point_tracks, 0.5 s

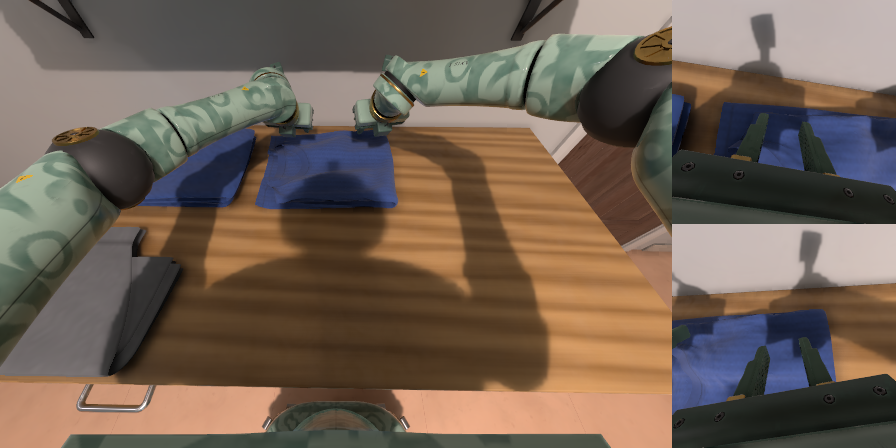R 85 -247 623, -12 -6 99, 98 -16 11, 38. L -105 -264 662, 7 -12 99, 99 9 -6, 39. Base. Head 0 54. Camera 1210, 0 -58 -81
0: (382.9, 107.3, 0.504)
1: (357.2, 128.0, 0.619)
2: (379.0, 125.4, 0.626)
10: (284.4, 111.3, 0.543)
11: (307.2, 126.9, 0.660)
12: (286.0, 125.6, 0.663)
base: (0.000, 0.000, 0.000)
head: (-0.001, 0.948)

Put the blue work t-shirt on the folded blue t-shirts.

0: (382.8, 107.4, 0.504)
1: (357.1, 128.2, 0.620)
2: (378.9, 125.5, 0.626)
10: (284.5, 111.6, 0.543)
11: (307.2, 127.1, 0.661)
12: (286.0, 125.8, 0.664)
base: (0.007, 0.030, -0.004)
head: (-0.001, 0.946)
